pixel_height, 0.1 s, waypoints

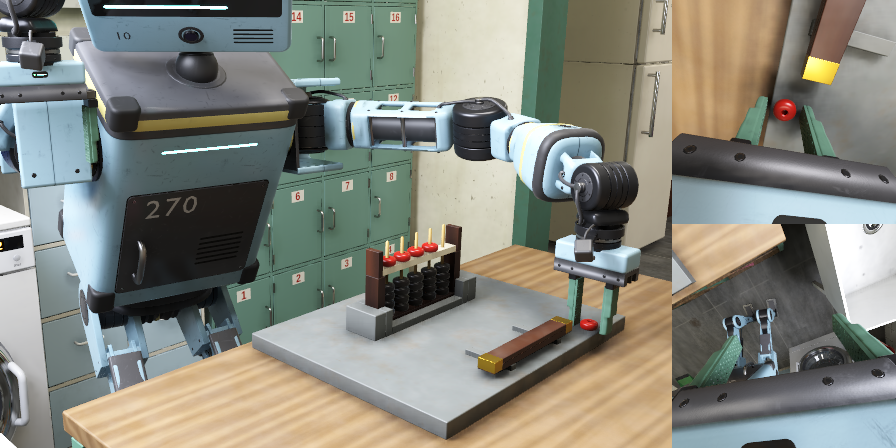R -376 176 962, 0 100 0, -84 0 -55, 110. L 386 439 1061, 0 100 -1, -70 0 71, 40. Base. Camera 476, 0 26 96, 100 -1 0

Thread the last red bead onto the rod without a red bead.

R043156300 L589320037501500500482 B500500500
